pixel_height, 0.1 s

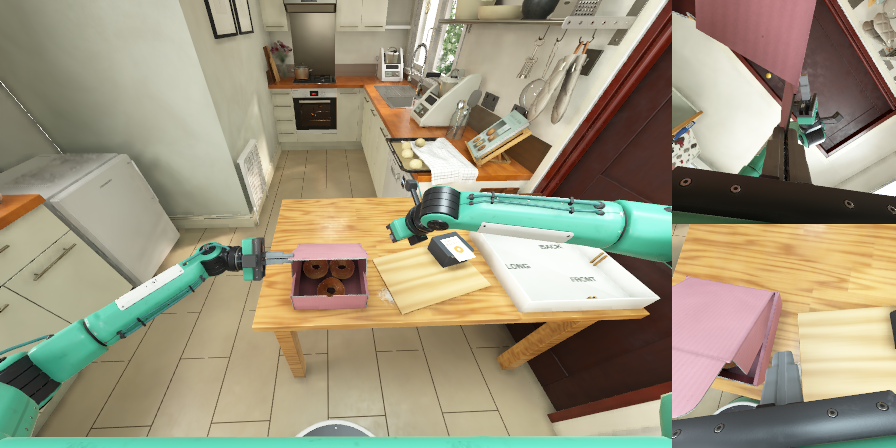R 171 463 456, -19 87 46, 92 0 39, 0. L -127 482 394, 100 1 3, -1 -77 64, 2. Base. Head 0 42. Camera 749, 0 67 74, 100 0 0

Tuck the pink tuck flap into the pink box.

R394236285500500500501 L289258263504500500498 B500500500
